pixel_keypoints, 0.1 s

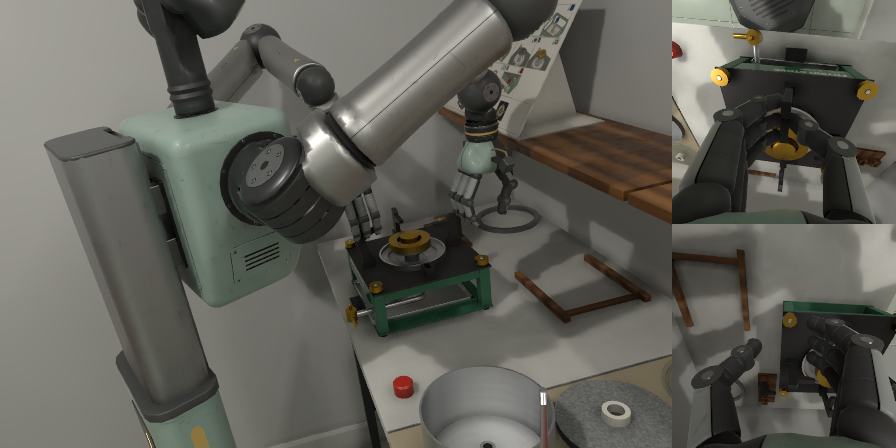R 291 -25 1042, 16 91 38, -93 27 -24, 51, tips 0 -35 145, 23 33 146, 0 34 147, -23 33 147. L 61 12 1137, 28 91 30, -16 -26 95, 4, tips 0 13 144, 23 -9 146, 0 -9 146, -23 -9 146. Base. Camera 1448, -17 -91 -38

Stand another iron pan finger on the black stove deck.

R645391500665471501631487499t500500500i500500501m500500500r500500499 L512428500527506497529508502t500478488i500513494m500512494r500511495 B500500500
